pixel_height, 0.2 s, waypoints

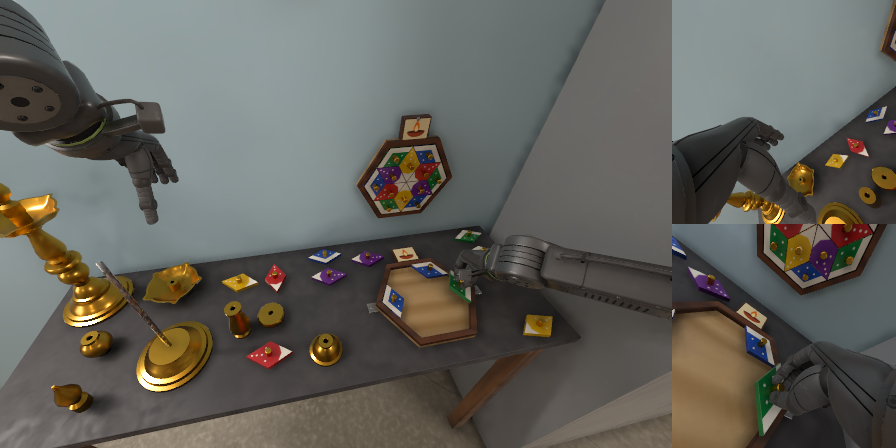R 290 502 388, 0 100 0, 3 0 100, 6, tips 13 29 105, 20 48 105, 6 48 106, -8 34 51, -18 34 46. L -244 211 313, 0 100 0, 22 0 -97, 81, tips 13 10 103, 18 -89 104, 3 -90 105, -11 -90 102, -24 -88 86. Base. Camera 554, 0 65 76, 100 0 0

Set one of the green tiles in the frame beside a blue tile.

R462281048500500499494t500505498i499497499m500498499r500500500l500500500 L160194343 B500500500
